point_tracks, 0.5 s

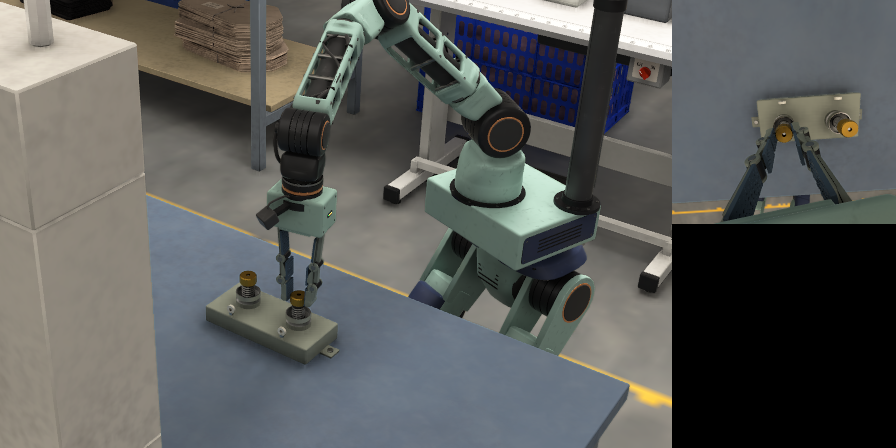R -60 106 1742, -4 87 49, -92 -23 32, 28. Base. Camera 1068, 3 -86 -50
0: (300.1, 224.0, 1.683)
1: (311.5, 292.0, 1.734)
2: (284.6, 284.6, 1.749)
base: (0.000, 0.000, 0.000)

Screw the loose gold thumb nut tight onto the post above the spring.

0: (300.2, 224.0, 1.682)
1: (303.8, 293.9, 1.728)
2: (292.3, 282.8, 1.755)
